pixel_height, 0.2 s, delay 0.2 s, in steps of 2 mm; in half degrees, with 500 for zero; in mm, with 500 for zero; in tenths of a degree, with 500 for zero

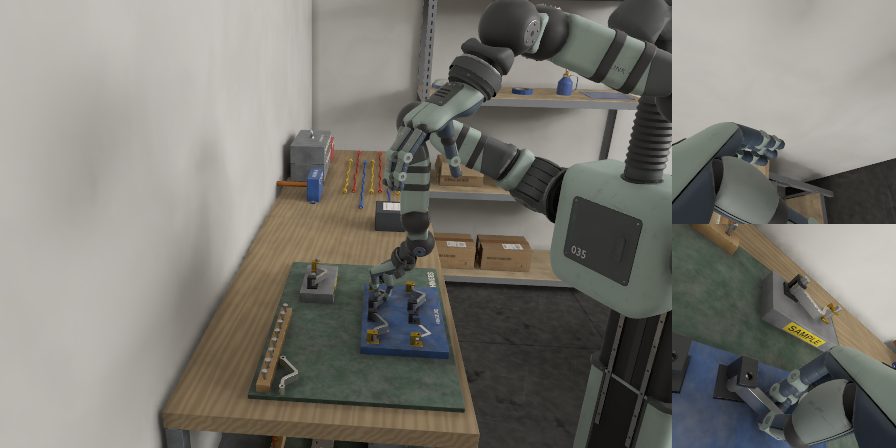R 129 705 1243, 0 100 -1, -77 1 63, 6, tips 12 26 105, 20 43 106, 5 46 105, -8 37 47. L 115 198 658, 0 100 0, 90 0 43, 81, tips 13 10 103, 18 -89 104, 3 -89 105, -11 -90 102. Base. Camera 1613, 1 38 93, 100 -2 0

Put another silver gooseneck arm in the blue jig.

R380295454500500500517t501494499i500515498m500509500r500498505 L423174707500500500500 B500500500
